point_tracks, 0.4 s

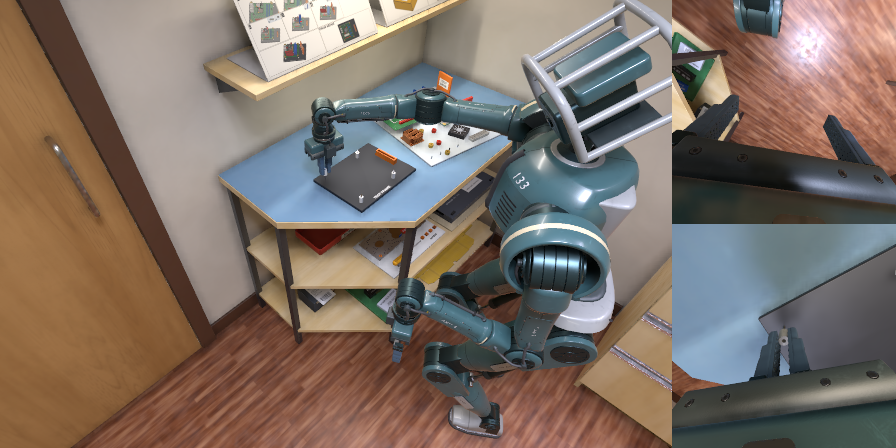R -35 -171 1315, 1 68 73, 86 -38 35, 12. L 174 305 1118, 2 68 73, -31 70 -65, 110. Base. Camera 1697, -2 -68 -73
0: (323.0, 136.9, 1.227)
1: (319.6, 170.3, 1.309)
2: (328.3, 166.9, 1.320)
10: (405.0, 313.5, 1.030)
11: (395.0, 359.1, 1.075)
12: (405.1, 316.6, 1.160)
base: (0.000, 0.000, 0.000)

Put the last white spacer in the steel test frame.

0: (322.8, 138.8, 1.232)
1: (320.4, 171.8, 1.316)
2: (327.6, 168.9, 1.325)
10: (405.0, 313.5, 1.030)
11: (395.0, 359.2, 1.075)
12: (405.1, 316.6, 1.159)
